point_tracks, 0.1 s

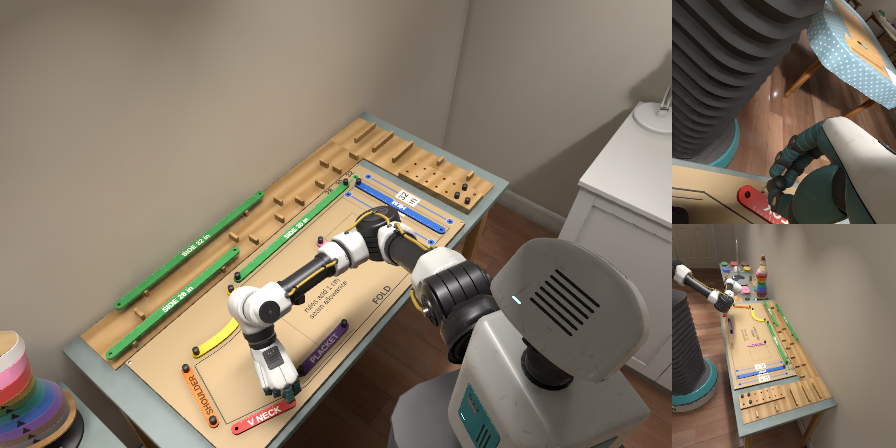R -107 357 1245, 2 69 73, 51 62 -60, 8, tips 14 35 124, 24 59 125, 6 58 125, -10 43 56, -22 42 50. Base. Camera 1248, 0 -66 -75
0: (281.0, 358.9, 1.158)
1: (282.8, 382.3, 1.254)
2: (288.6, 392.4, 1.237)
3: (0.014, 0.035, 0.124)
4: (0.024, 0.059, 0.125)
5: (0.006, 0.058, 0.125)
6: (-0.010, 0.043, 0.056)
7: (-0.022, 0.042, 0.050)
base: (0.000, 0.000, 0.000)

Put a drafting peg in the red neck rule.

0: (281.3, 357.7, 1.161)
1: (283.8, 382.7, 1.253)
2: (288.0, 389.9, 1.241)
3: (0.015, 0.043, 0.122)
4: (0.022, 0.054, 0.123)
5: (0.006, 0.053, 0.123)
7: (-0.021, 0.042, 0.050)
base: (0.001, 0.000, 0.000)
